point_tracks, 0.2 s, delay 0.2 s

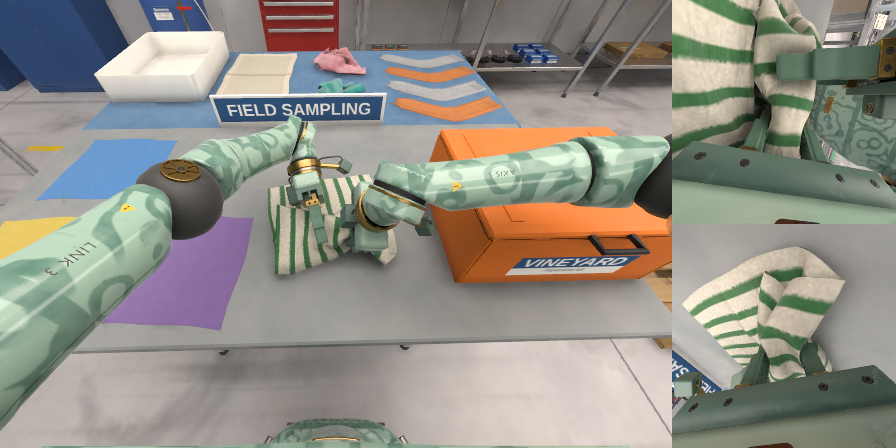R 32 16 533, -23 27 93, 0 96 -28, 37. L -28 27 527, 25 97 -6, 1 -6 -100, 37. Base. Head 0 52. Camera 471, 0 -62 -78
0: (372.8, 212.5, 0.421)
1: (350.8, 217.2, 0.541)
2: (351.2, 244.8, 0.525)
10: (306.3, 178.8, 0.534)
11: (320.4, 236.2, 0.499)
12: (321.7, 236.5, 0.556)
base: (0.000, 0.000, 0.000)
head: (0.000, 0.900)

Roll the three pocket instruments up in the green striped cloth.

0: (373.3, 212.7, 0.421)
1: (350.9, 218.7, 0.541)
2: (351.5, 243.7, 0.526)
10: (306.5, 179.5, 0.535)
11: (320.4, 236.9, 0.496)
12: (321.8, 237.1, 0.560)
